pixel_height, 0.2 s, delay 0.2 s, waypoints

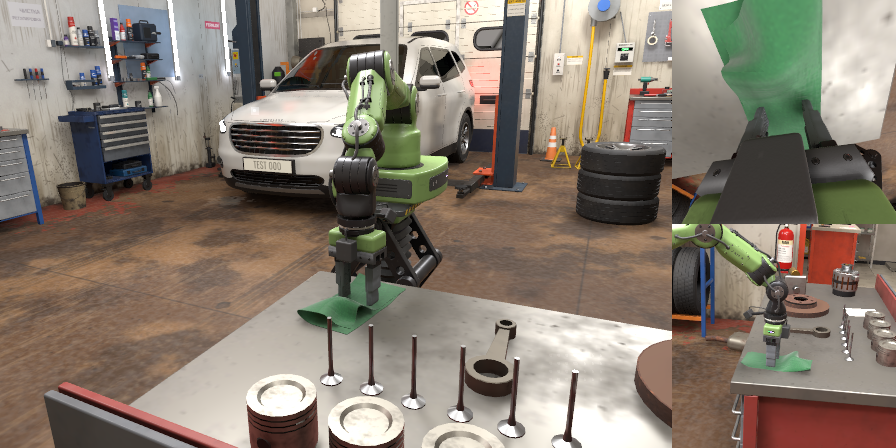R 30 395 870, 0 100 0, -83 1 56, 50. Camera 410, -1 29 96, 100 3 0

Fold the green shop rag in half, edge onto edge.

R353292012501567501499
